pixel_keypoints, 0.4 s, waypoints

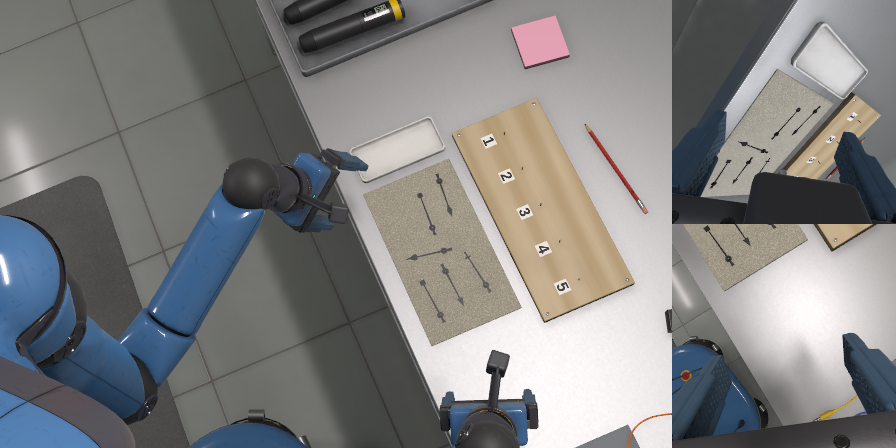R 208 243 1526, 14 -11 98, 99 -5 -14, 94. L 6 -46 1669, 53 2 85, 48 -83 -28, 94. Camera 1672, -9 -33 -94

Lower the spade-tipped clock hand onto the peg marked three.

R650802500609766500693762500 L482501499559482488499512507
